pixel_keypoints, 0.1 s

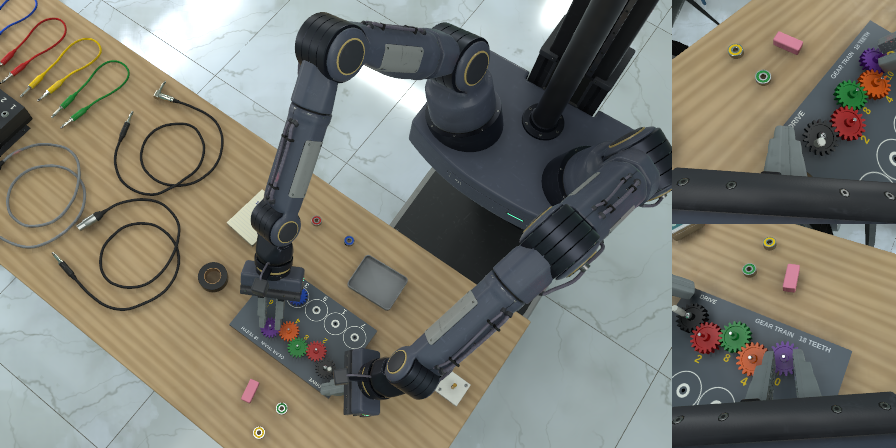R -125 186 1325, -9 85 52, -99 -13 4, 19. L -14 306 1287, -62 29 73, 2 -92 39, 0. Base. Camera 1338, 1 -39 -92

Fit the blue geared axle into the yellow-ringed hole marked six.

R437567498444645498424641498 L534732502492734503491755502 B500500500
